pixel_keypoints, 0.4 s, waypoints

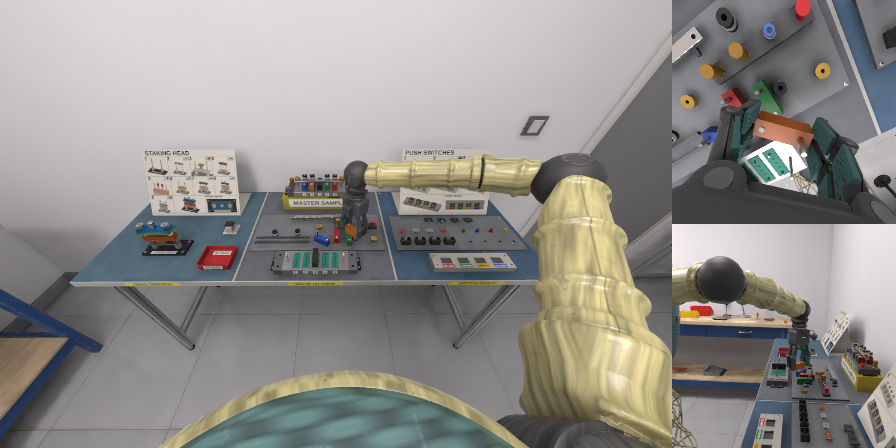R 68 16 856, 1 73 68, 68 50 -54, 68. Head -10 42. Camera 684, 0 -74 -67

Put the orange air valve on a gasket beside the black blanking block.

R501473468491511445511512498
